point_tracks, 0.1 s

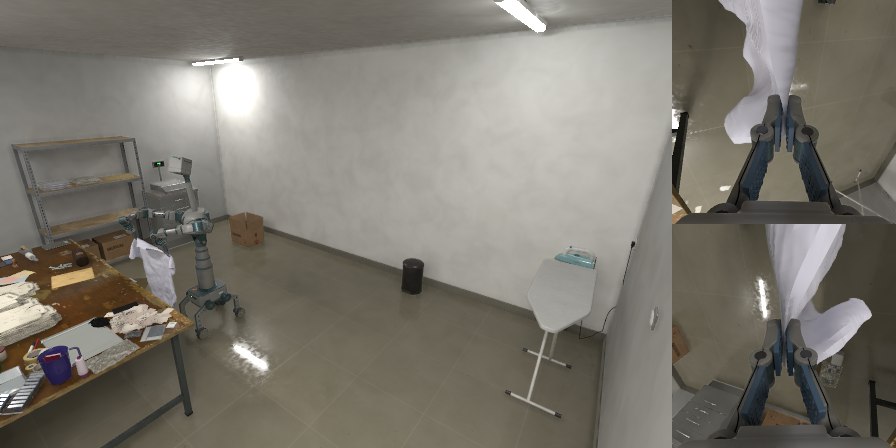R -1828 135 3214, 24 78 58, -58 60 -56, 2. L -1370 252 2862, 23 78 59, 58 -59 56, 2. Base. Camera 2205, 0 -94 -34
0: (128.9, 227.6, 3.144)
1: (137.6, 236.9, 3.220)
2: (135.4, 238.4, 3.207)
10: (160.3, 242.8, 2.792)
11: (169.2, 252.9, 2.869)
12: (166.9, 254.6, 2.856)
base: (0.000, 0.000, 0.000)

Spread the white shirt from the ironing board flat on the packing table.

0: (128.9, 227.6, 3.144)
1: (137.6, 236.9, 3.220)
2: (135.4, 238.4, 3.208)
10: (160.4, 242.8, 2.792)
11: (169.2, 252.8, 2.868)
12: (166.9, 254.6, 2.856)
